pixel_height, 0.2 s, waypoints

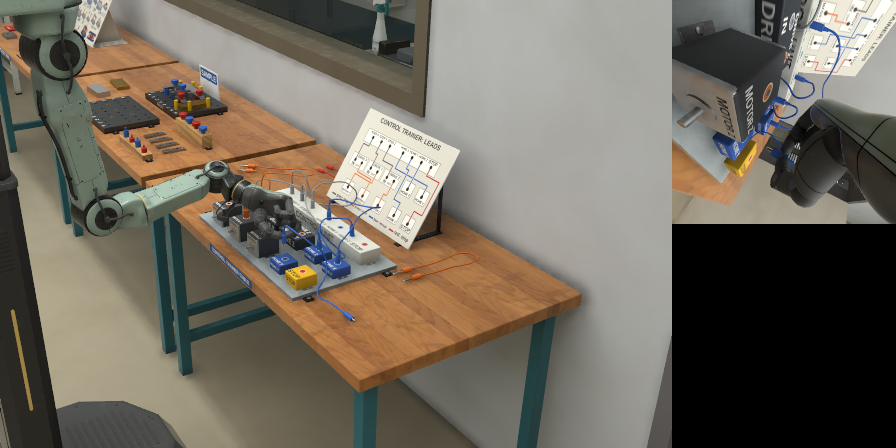R -122 971 1900, 36 34 -87, 91 6 40, 0, tips 23 42 129, 24 67 131, 8 54 76, -14 52 68. Base. Camera 1078, 0 44 90, 100 -1 0

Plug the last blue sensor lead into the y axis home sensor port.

R285239101t502509496i502492495m500501499r500499500 B499500500
